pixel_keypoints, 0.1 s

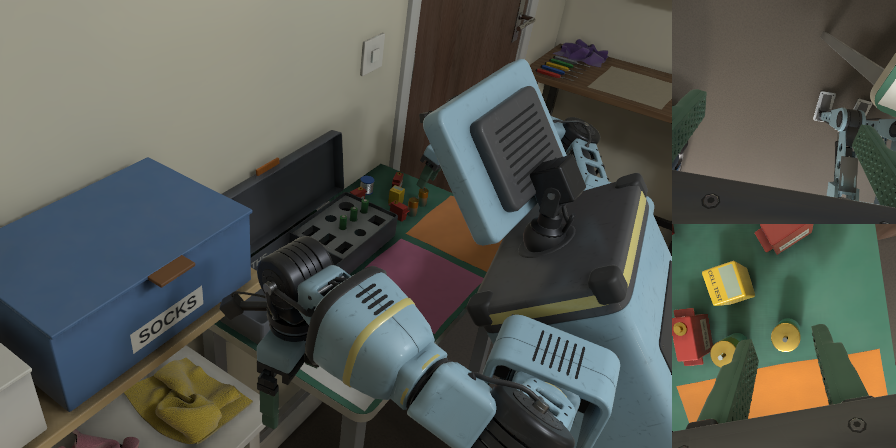R 229 -113 1692, -29 66 69, 60 -44 67, 42. L -60 226 935, -6 81 59, 44 -51 74, 110. Base. Camera 966, 6 -81 -59

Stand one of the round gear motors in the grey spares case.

R607390508580450506595433509 L458649500 B500500500
